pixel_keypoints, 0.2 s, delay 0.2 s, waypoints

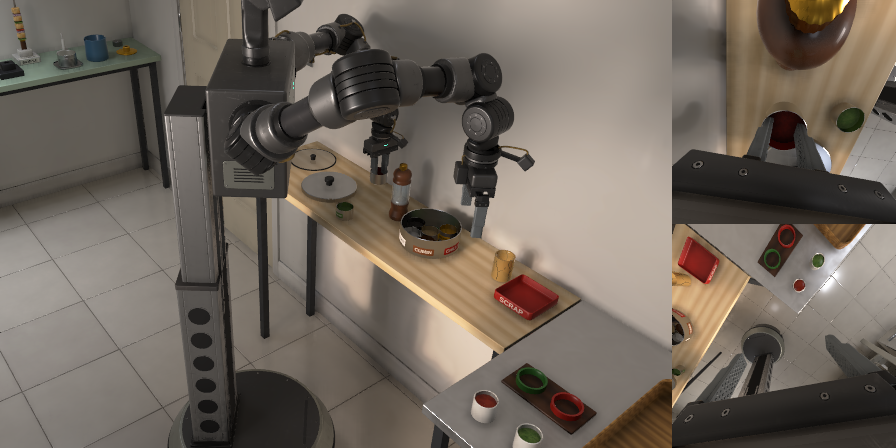R 272 -18 1349, -4 84 54, 0 54 -84, 110. L 143 -174 2229, -3 84 54, -81 30 -51, 31. Base. Camera 1185, 4 -84 -54

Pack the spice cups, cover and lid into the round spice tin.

R642406500 L540355450530410452546404452 B500500500
